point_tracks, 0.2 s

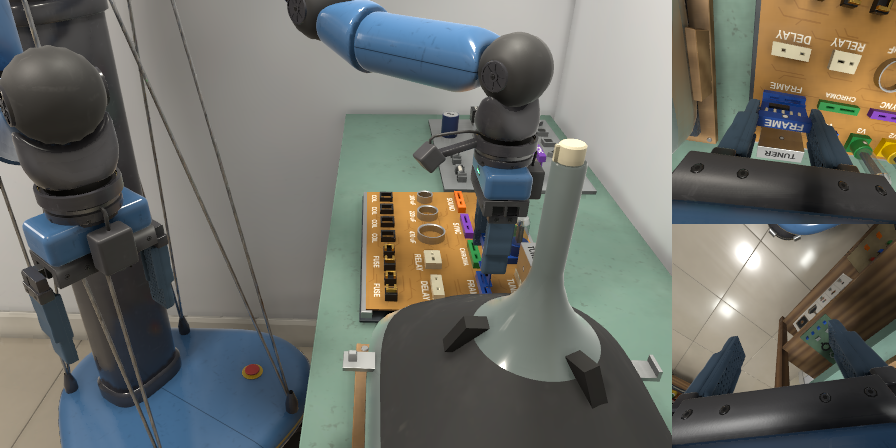R -215 92 562, 2 86 51, 66 -39 64, 94. L 190 32 713, 1 86 51, 5 -51 86, 53. Base. Camera 1221, -2 -86 -51
0: (85.4, 210.0, 0.501)
1: (58.2, 348.0, 0.525)
2: (164.4, 289.9, 0.598)
10: (501.2, 159.6, 0.652)
11: (483.5, 233.2, 0.744)
12: (493.9, 265.2, 0.681)
base: (0.000, 0.000, 0.000)

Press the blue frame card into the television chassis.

0: (85.4, 210.1, 0.501)
1: (58.2, 348.1, 0.525)
2: (164.4, 290.1, 0.598)
10: (501.3, 161.3, 0.654)
11: (484.2, 236.4, 0.742)
12: (493.2, 264.2, 0.687)
